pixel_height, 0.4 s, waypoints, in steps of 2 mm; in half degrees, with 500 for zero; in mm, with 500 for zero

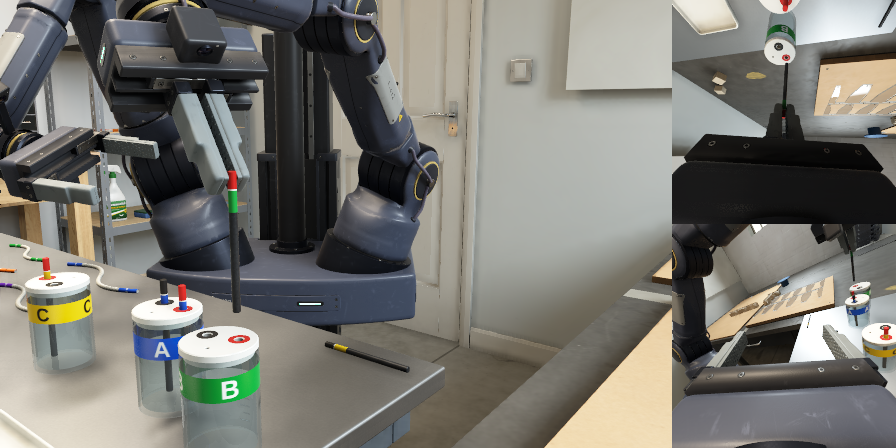R -254 75 706, 95 9 -30, -31 34 -89, 110. L -78 46 417, 38 76 -53, 81 0 58, 5. Camera 1067, 0 19 98, 100 0 0

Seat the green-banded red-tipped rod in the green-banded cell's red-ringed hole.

R119170496500500500500 L224179508499500500495
